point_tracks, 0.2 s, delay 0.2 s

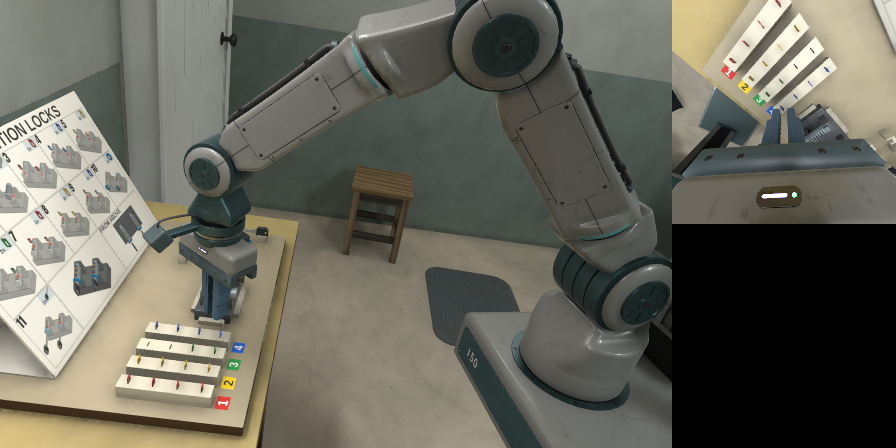R -175 121 730, -14 87 47, -76 -40 51, 9. Base. Camera 1390, 14 -87 -47
0: (216.9, 235.0, 0.673)
1: (220.8, 311.0, 0.722)
2: (208.0, 301.3, 0.737)
base: (0.000, 0.000, 0.000)

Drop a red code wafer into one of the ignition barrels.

0: (211.1, 255.0, 0.630)
1: (217.9, 332.8, 0.683)
2: (199.6, 325.1, 0.691)
